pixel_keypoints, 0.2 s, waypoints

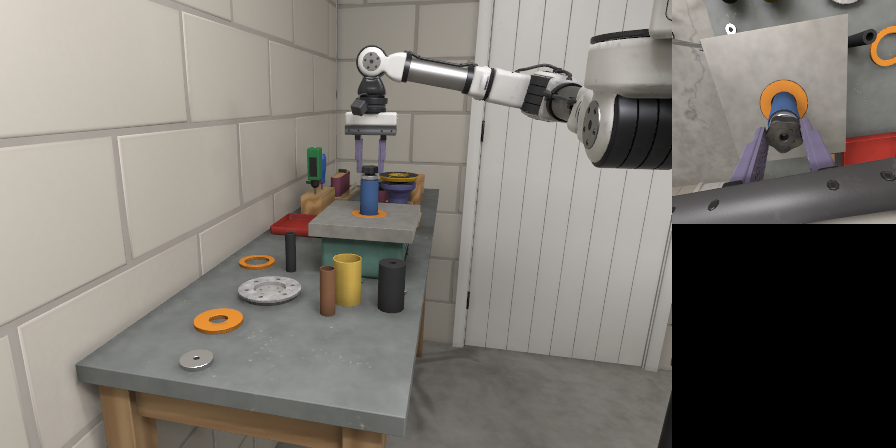R 77 -128 1033, 0 97 26, -99 -5 15, 37. Base. Camera 377, 0 -97 -26

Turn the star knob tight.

R534333500538416485527412515 B499500500
